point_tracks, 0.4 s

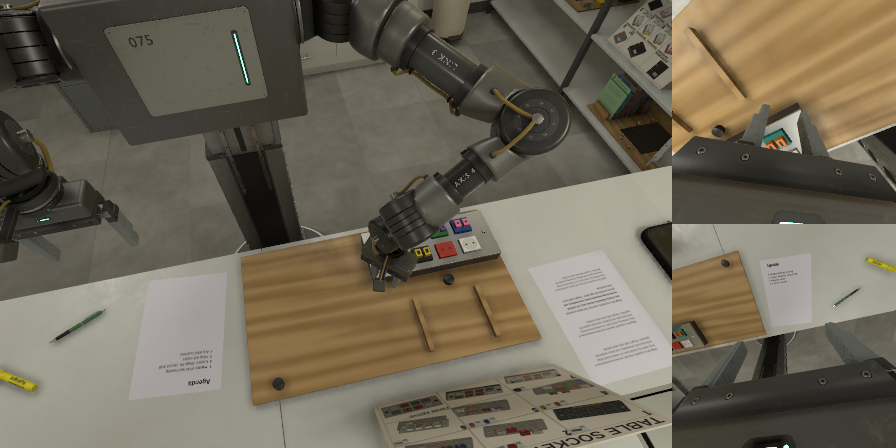R -379 33 604, 4 55 84, -98 19 -8, 110. L 115 125 904, 3 55 83, -85 -42 32, 40. Base. Camera 935, -4 -55 -84
0: (38.7, 197.9, 0.504)
1: (133.9, 235.9, 0.609)
2: (48.2, 252.6, 0.599)
10: (388.7, 251.1, 0.805)
11: (373.1, 270.6, 0.914)
12: (396.2, 282.6, 0.895)
base: (0.000, 0.000, 0.000)

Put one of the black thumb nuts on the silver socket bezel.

0: (38.6, 197.9, 0.503)
1: (133.8, 236.0, 0.609)
2: (48.2, 252.6, 0.599)
10: (346.4, 286.0, 0.766)
11: (333.7, 308.0, 0.868)
12: (360.7, 309.2, 0.864)
